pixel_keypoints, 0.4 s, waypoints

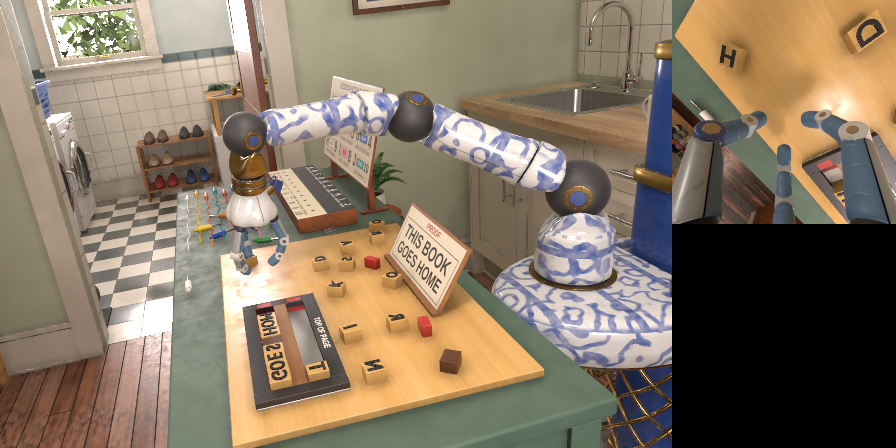R -153 67 1034, 0 86 51, 57 42 -71, 45, tips 0 -31 146, 26 15 147, -26 15 147. Base. Camera 480, -11 -93 -35

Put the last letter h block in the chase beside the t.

R406451590398515582414536595t500501500i500500500m500500500 B500500500
